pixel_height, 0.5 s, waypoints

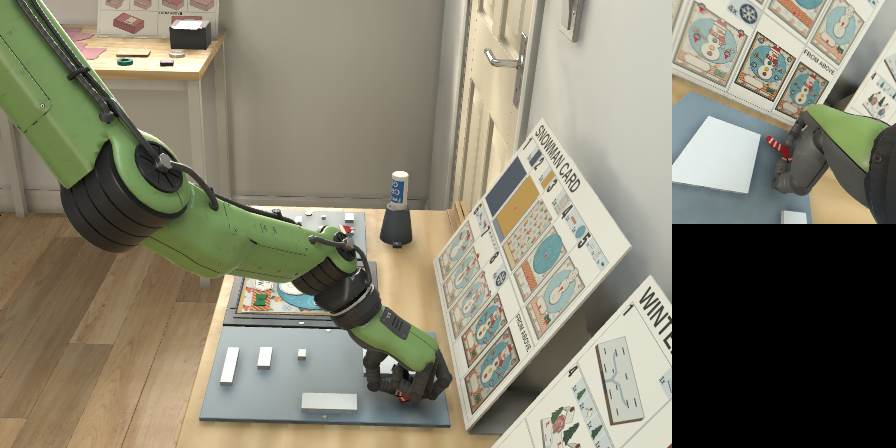R 104 643 789, 4 100 -1, 96 -4 -28, 13, tips 17 27 107, 18 66 108, 6 44 65, -10 41 58. Base. Camera 645, 1 45 89, 100 -2 0

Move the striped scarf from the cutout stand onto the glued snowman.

R406384024497501498487t500502499i500496499m500500500r500500502 B500500500
